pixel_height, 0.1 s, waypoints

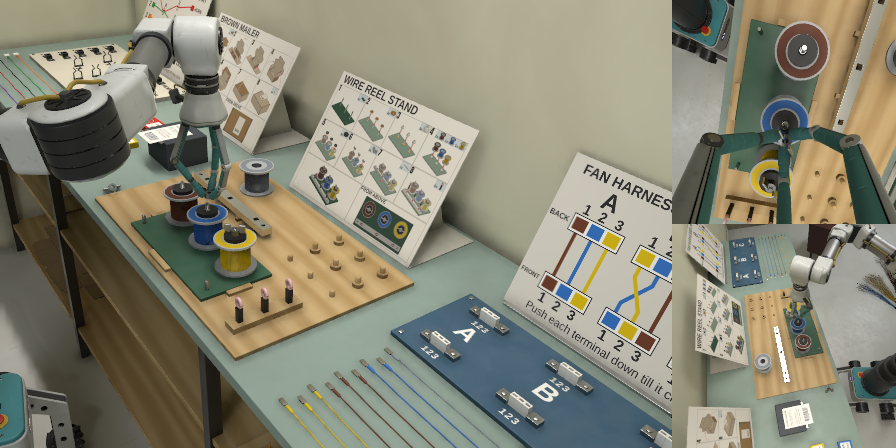R -216 610 1152, 0 100 0, 94 0 33, 12, tips 0 -10 198, 11 7 200, -12 7 199. Base. Camera 747, 2 50 86, 100 -5 0

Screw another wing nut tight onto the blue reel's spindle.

R206194128504500495489t500511496i481492492m520492492 B500500500
